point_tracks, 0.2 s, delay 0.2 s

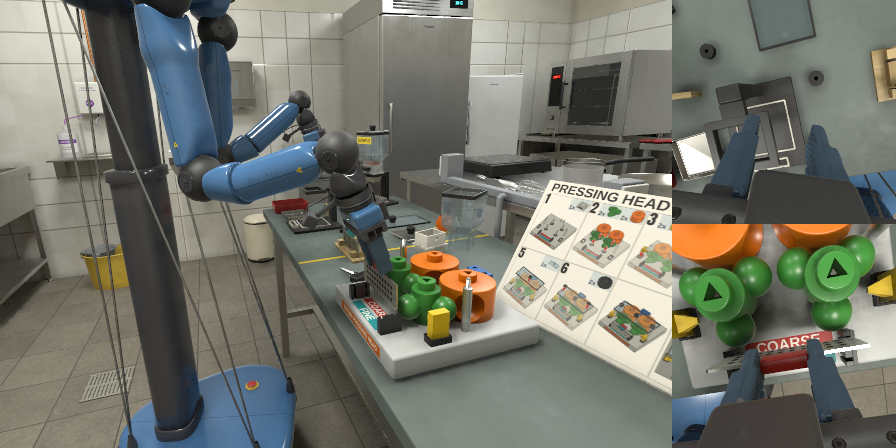R 81 72 743, 35 86 36, 31 25 -92, 39. L -45 -214 1385, 34 85 39, -7 44 -90, 42. Base. Camera 1208, -3 -96 -28
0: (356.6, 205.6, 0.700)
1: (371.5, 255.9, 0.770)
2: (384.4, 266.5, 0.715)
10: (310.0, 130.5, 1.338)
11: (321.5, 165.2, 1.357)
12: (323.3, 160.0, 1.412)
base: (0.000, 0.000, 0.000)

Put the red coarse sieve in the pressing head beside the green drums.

0: (355.7, 210.0, 0.701)
1: (371.9, 260.1, 0.768)
2: (383.0, 269.6, 0.721)
10: (309.9, 130.5, 1.338)
11: (321.5, 165.2, 1.357)
12: (323.2, 160.0, 1.412)
